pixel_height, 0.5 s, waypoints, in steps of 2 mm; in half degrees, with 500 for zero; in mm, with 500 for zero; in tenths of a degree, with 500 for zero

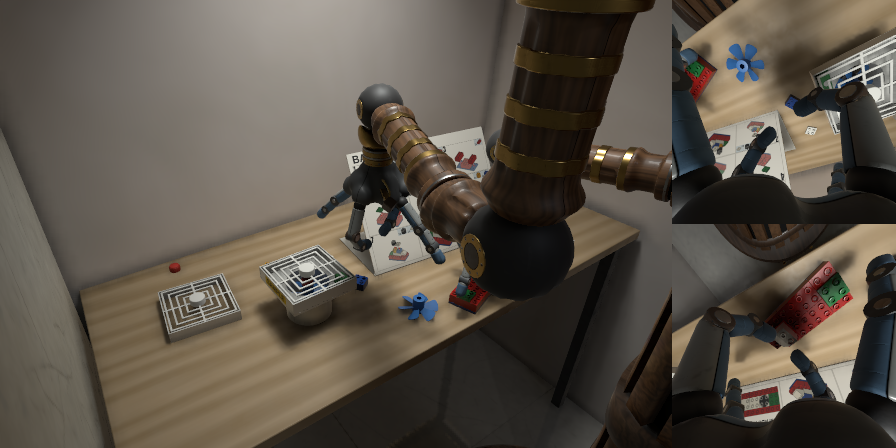R 334 612 837, 0 100 0, -78 0 63, 36, tips 0 -28 162, 131 0 169, 0 27 162, -132 0 169. L 73 513 788, 0 100 0, -62 0 -78, 41, tips 0 31 163, 146 0 157, 0 -30 162, -146 0 158. Base. Camera 1432, -1 51 86, 100 2 0

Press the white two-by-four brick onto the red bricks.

R509245418500524500506t500497501i515500489m500503501r486500490 L375240459501501500501t500500500i500500500m500500500r500500500 B500500500
